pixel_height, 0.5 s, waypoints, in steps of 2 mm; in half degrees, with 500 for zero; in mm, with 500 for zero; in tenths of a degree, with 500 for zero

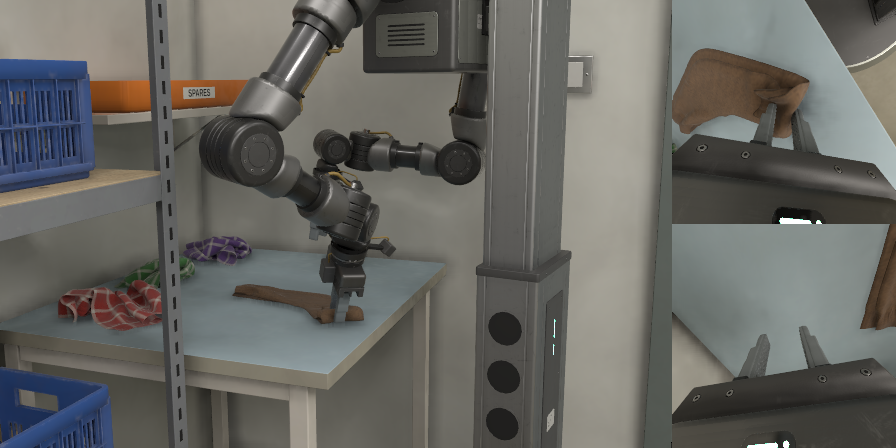R -45 354 1813, -16 98 7, -38 0 -93, 42. L -1 435 1439, -15 93 33, 23 36 -90, 23. Base. Camera 1236, 0 18 98, 100 1 0

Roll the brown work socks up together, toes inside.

R318232441 L337310400500500500492
